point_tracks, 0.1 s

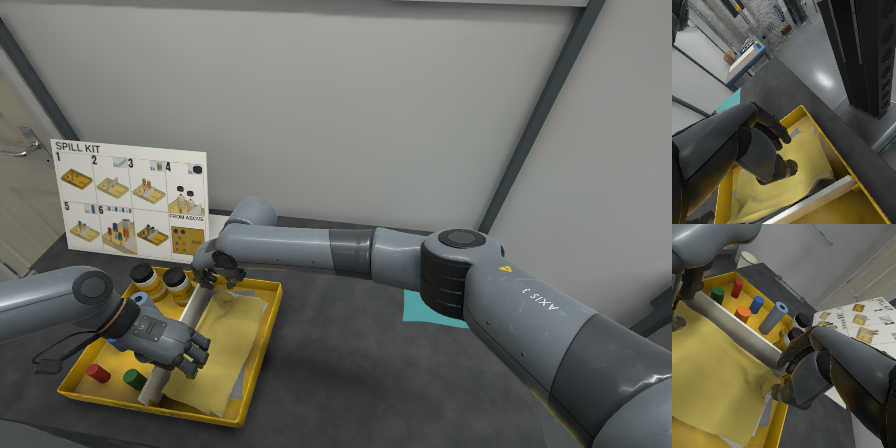R -256 130 707, -1 69 72, -99 -11 9, 26, tips 17 26 123, 25 68 125, 6 68 124, -14 67 121. L -284 261 586, 0 69 72, -99 -10 9, 26, tips 17 -26 124, 25 -68 124, 6 -68 125, -14 -68 121. Base. Head -5 46. Camera 703, 0 -70 -72
0: (203.4, 247.4, 0.620)
1: (229.0, 283.3, 0.705)
2: (209.2, 280.6, 0.709)
3: (0.017, 0.026, 0.123)
4: (0.025, 0.068, 0.125)
5: (0.006, 0.068, 0.124)
6: (-0.014, 0.067, 0.121)
10: (152.7, 337.1, 0.500)
11: (167.7, 364.0, 0.588)
12: (191.3, 367.6, 0.584)
13: (0.017, -0.026, 0.124)
14: (0.025, -0.068, 0.124)
15: (0.006, -0.068, 0.125)
16: (-0.014, -0.068, 0.121)
base: (0.000, 0.000, 0.000)
head: (-0.081, 0.800)

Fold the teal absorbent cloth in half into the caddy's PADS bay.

0: (202.8, 241.4, 0.606)
1: (229.0, 278.8, 0.691)
2: (208.7, 276.1, 0.695)
3: (0.017, 0.025, 0.123)
4: (0.026, 0.067, 0.125)
6: (-0.015, 0.067, 0.121)
10: (152.7, 332.2, 0.486)
11: (167.9, 360.5, 0.574)
12: (192.4, 364.2, 0.570)
13: (0.017, -0.025, 0.123)
14: (0.026, -0.068, 0.124)
15: (0.006, -0.068, 0.124)
16: (-0.015, -0.068, 0.121)
head: (-0.083, 0.800)
